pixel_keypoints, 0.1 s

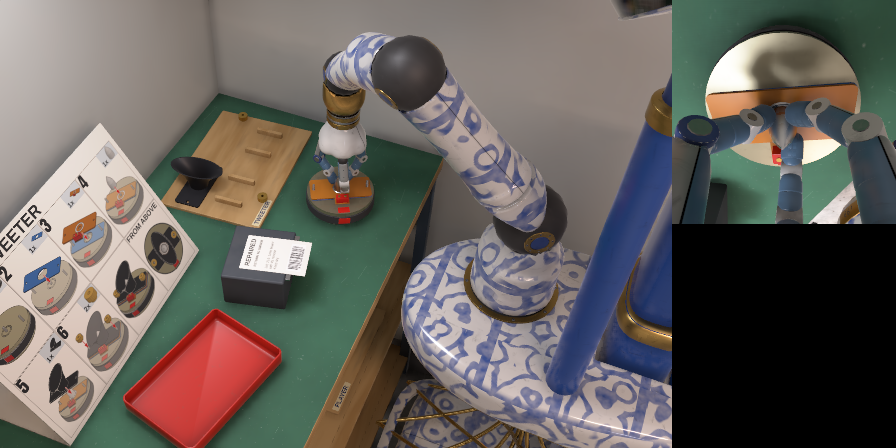R 10 -83 1522, -2 69 73, 88 36 -32, 15, tips 0 -16 146, 14 2 144, -9 13 145. Base. Camera 1946, 1 -67 -74

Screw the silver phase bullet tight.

R506364500499432498510438501t500501499i498500499m502498499 B500500500
